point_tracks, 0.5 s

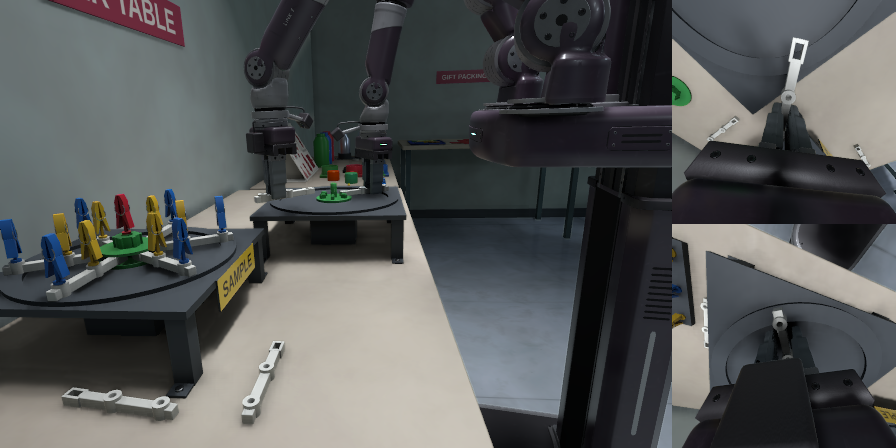R 90 -89 981, 2 96 27, 42 24 -88, 24. L -117 -63 777, 3 96 26, 60 19 -78, 10. Base. Camera 291, -3 -96 -27
0: (372.0, 136.9, 0.948)
1: (367.2, 185.3, 1.000)
2: (376.1, 188.2, 0.962)
10: (270.3, 127.5, 0.746)
11: (278.8, 191.8, 0.766)
12: (271.4, 189.9, 0.789)
base: (0.000, 0.000, 0.000)

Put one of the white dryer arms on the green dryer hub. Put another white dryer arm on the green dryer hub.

0: (371.7, 123.2, 0.952)
1: (367.6, 172.1, 1.005)
2: (375.3, 174.6, 0.965)
10: (279.0, 122.7, 0.801)
11: (285.1, 182.7, 0.824)
12: (281.2, 181.5, 0.841)
